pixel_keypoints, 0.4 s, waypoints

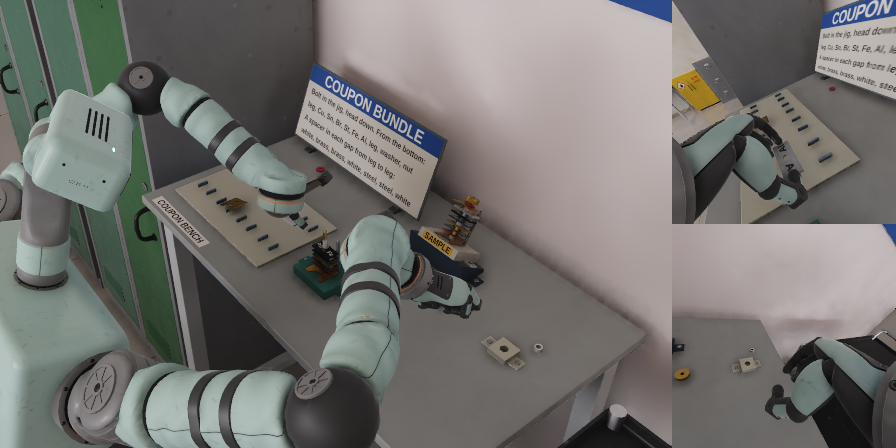R 161 125 1114, 8 51 86, 98 13 -17, 11, tips 14 23 91, 14 56 92, 5 36 62. L -84 -11 1458, 33 56 76, 63 47 -62, 27, tips 14 -12 91, 13 -66 92, 6 -37 54. Base. Camera 937, 0 -79 -61

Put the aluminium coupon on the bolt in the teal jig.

R613572500597625501621630500t500500500i500500500m500500500 L444425430475492437464480431t500494499i501505499m500500499
